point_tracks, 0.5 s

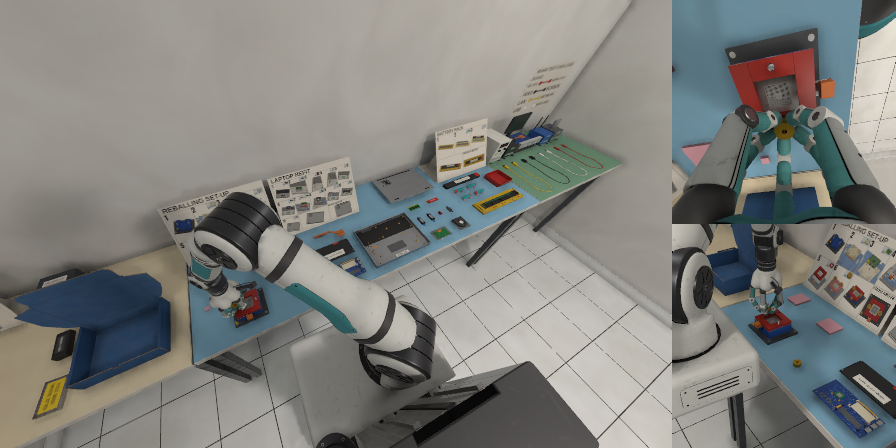R -381 306 849, 0 64 77, -63 60 -49, 21, tips 0 -18 146, 17 -6 146, 11 15 146, -11 15 146, -17 -5 145. Base. Camera 916, 0 -64 -77
0: (222.0, 290.8, 0.757)
1: (238.9, 299.6, 0.859)
2: (229.8, 307.9, 0.839)
3: (0.000, -0.018, 0.146)
4: (0.017, -0.006, 0.146)
5: (0.011, 0.015, 0.146)
6: (-0.011, 0.015, 0.146)
7: (-0.017, -0.005, 0.145)
base: (0.000, 0.000, 0.000)

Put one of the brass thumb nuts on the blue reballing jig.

0: (222.2, 290.7, 0.757)
1: (237.6, 304.1, 0.848)
2: (231.2, 303.1, 0.850)
3: (0.000, -0.010, 0.143)
4: (0.007, 0.000, 0.140)
5: (0.004, 0.006, 0.141)
6: (-0.004, 0.006, 0.140)
7: (-0.008, -0.003, 0.141)
